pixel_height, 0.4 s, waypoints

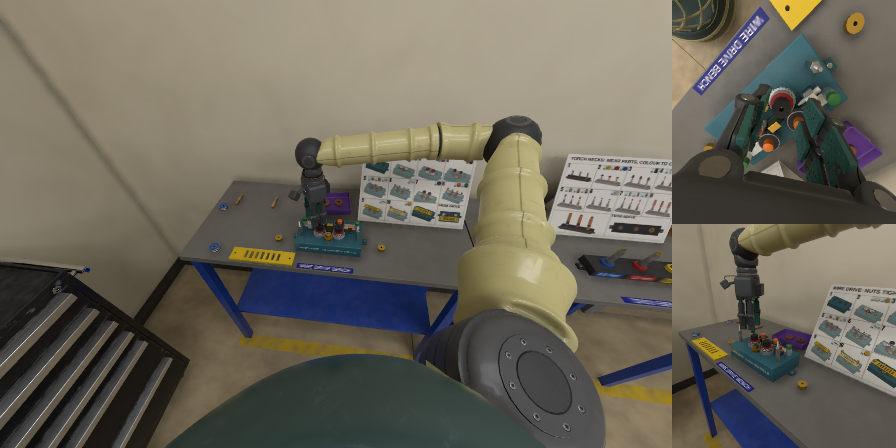R -70 563 600, 0 100 -1, -42 0 91, 40. Base. Head -35 45. Camera 704, 0 71 71, 100 0 0

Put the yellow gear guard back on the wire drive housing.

R291216161500404500500 B500500500
